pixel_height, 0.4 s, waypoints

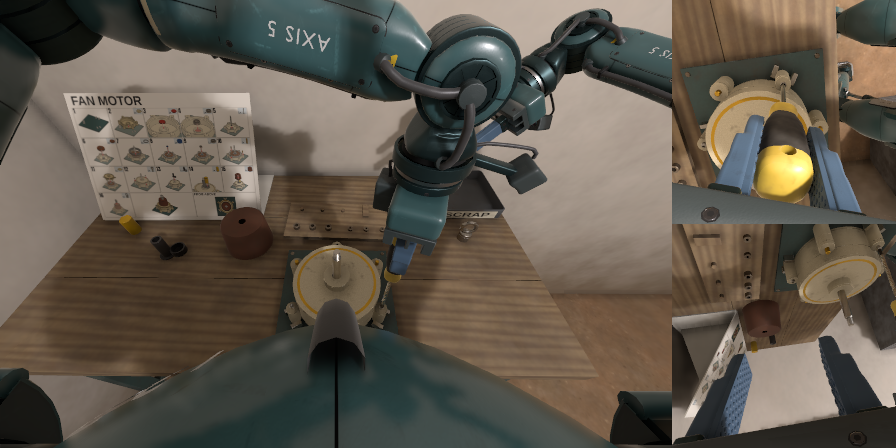R 205 236 400, -72 66 -20, 26 -1 -97, 52. L 87 271 188, 0 100 -4, -36 -4 -93, 31. Base. Head 0 49. Camera 492, 0 75 66, 100 0 0

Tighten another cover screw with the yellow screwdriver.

R451142255500500500500 L400256215500614498469 B500500500
